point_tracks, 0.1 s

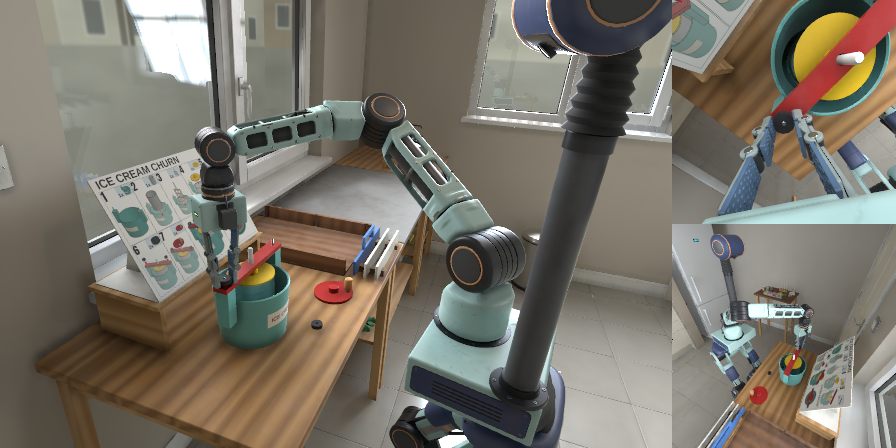R -241 110 902, -4 92 40, 80 -21 57, 26. Base. Camera 687, 4 -92 -40
0: (219.5, 223.0, 0.855)
1: (212.8, 277.0, 0.889)
2: (233.3, 271.1, 0.915)
base: (0.000, 0.000, 0.000)

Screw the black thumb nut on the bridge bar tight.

0: (220.0, 223.0, 0.855)
1: (214.7, 274.1, 0.900)
2: (232.4, 273.3, 0.906)
